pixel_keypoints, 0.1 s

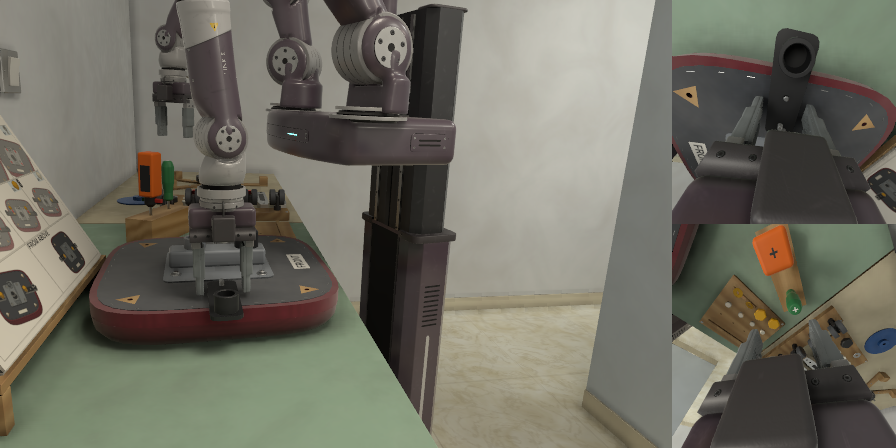R -412 -235 1279, -5 97 24, -94 -13 33, 68. L -174 92 771, -4 97 23, -96 3 -27, 58. Base. Camera 1156, 4 -97 -23

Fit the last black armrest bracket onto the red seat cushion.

R326291472343367475312364470 L390451466364570470417567463 B500500500
